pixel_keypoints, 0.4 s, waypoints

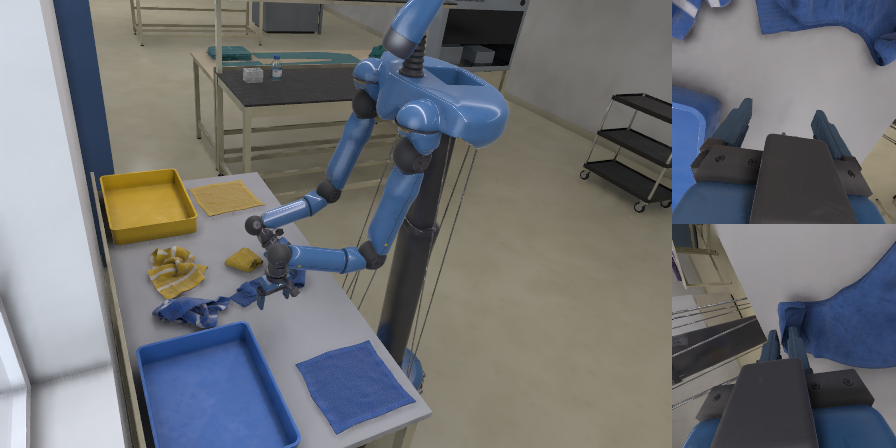R -158 170 1878, 64 73 22, -76 56 33, 15. L -210 252 1647, -16 70 69, 82 -30 50, 86. Base. Camera 2045, 11 -84 -54

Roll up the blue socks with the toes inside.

R431539507459562501454571503 L440577500 B500500500
